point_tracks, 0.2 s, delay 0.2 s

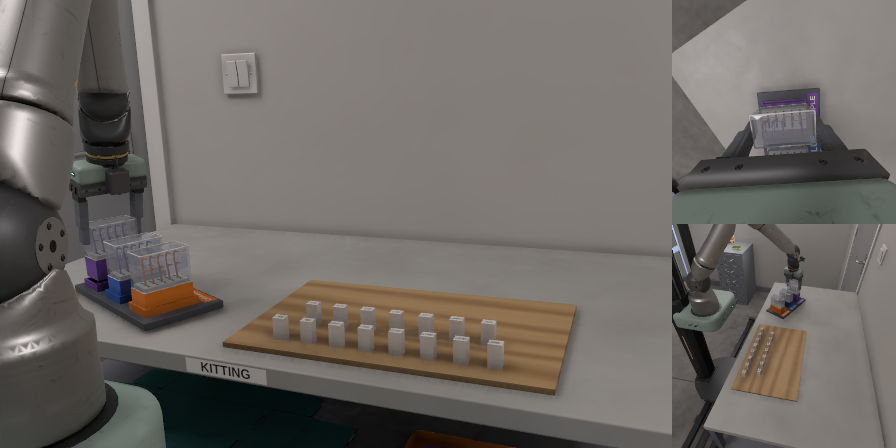R -372 12 1122, -7 93 35, 75 -18 64, 78. Base. Camera 359, -5 -97 -23
0: (106.4, 159.8, 1.079)
1: (80.7, 235.8, 1.090)
2: (137.3, 224.5, 1.153)
base: (0.000, 0.000, 0.000)

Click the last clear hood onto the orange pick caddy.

0: (107.0, 165.5, 1.080)
1: (82.6, 241.2, 1.093)
2: (137.0, 230.1, 1.152)
